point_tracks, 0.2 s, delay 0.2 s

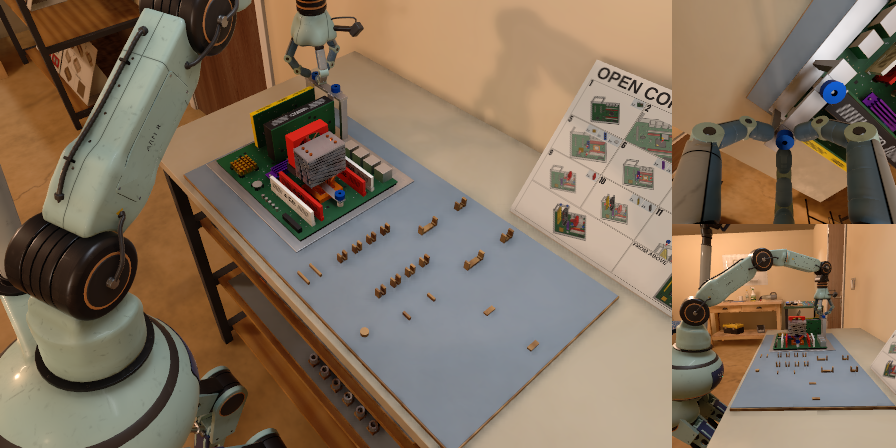R -42 -319 1154, 4 70 72, -67 55 -49, 24, tips 0 -20 132, 18 10 132, -17 10 132. Base. Camera 726, -4 -70 -71
0: (311.9, 23.1, 1.068)
1: (322.8, 72.2, 1.165)
2: (308.7, 80.6, 1.143)
3: (0.000, -0.020, 0.132)
4: (0.018, 0.010, 0.132)
5: (-0.017, 0.010, 0.132)
base: (0.000, 0.000, 0.000)

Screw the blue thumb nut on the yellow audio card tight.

0: (312.2, 23.1, 1.068)
1: (322.8, 73.9, 1.160)
2: (308.8, 78.7, 1.148)
3: (0.000, -0.015, 0.132)
4: (0.014, 0.008, 0.132)
5: (-0.013, 0.008, 0.132)
